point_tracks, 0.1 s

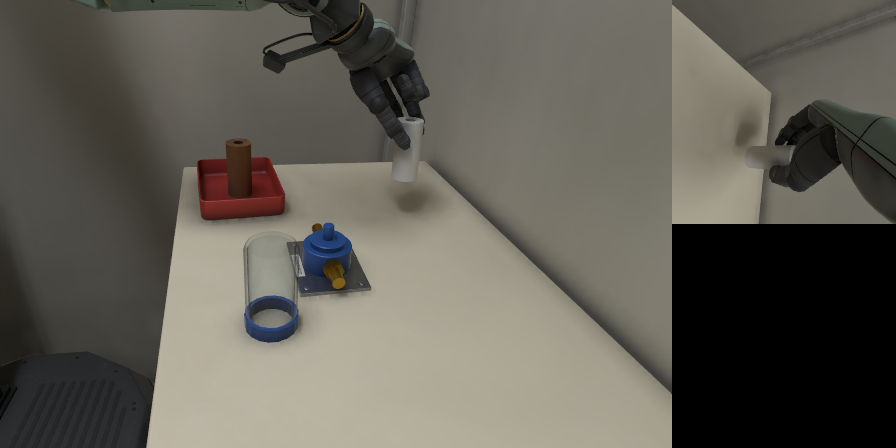R 105 -138 676, 49 84 23, 36 -44 82, 32, tips 19 28 149, 31 78 150, 8 80 150, -13 49 73. Camera 346, 7 -87 -49
0: (367.5, 56.7, 0.648)
1: (401.0, 135.8, 0.655)
2: (409.1, 126.3, 0.698)
3: (0.019, 0.028, 0.149)
4: (0.031, 0.078, 0.150)
5: (0.008, 0.080, 0.150)
6: (-0.013, 0.049, 0.073)

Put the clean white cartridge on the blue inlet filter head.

0: (351.7, 44.8, 0.607)
1: (387.7, 128.4, 0.618)
2: (395.4, 121.7, 0.648)
3: (0.021, 0.048, 0.145)
4: (0.029, 0.068, 0.147)
5: (0.007, 0.072, 0.147)
6: (-0.013, 0.049, 0.071)
